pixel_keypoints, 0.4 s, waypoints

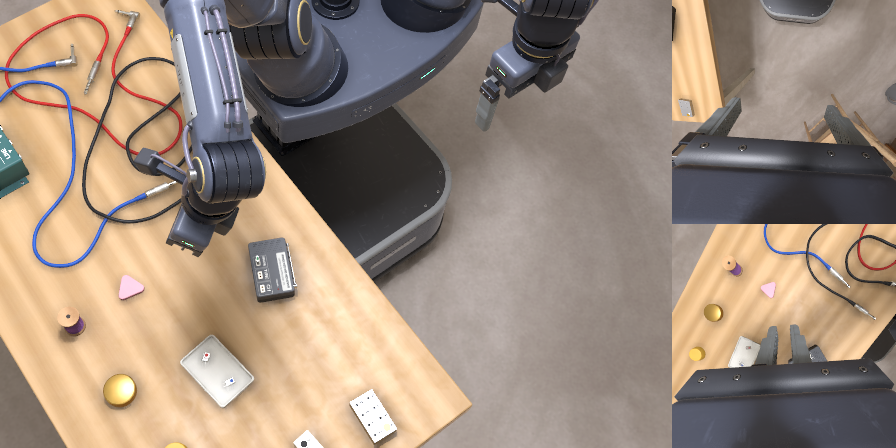R -211 10 1203, -39 32 87, 27 -86 43, 16. L 247 -170 1188, -3 45 89, 80 -52 29, 110. Camera 1280, 3 -45 -89

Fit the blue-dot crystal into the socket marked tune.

R421578545376647522374611521 L699230500
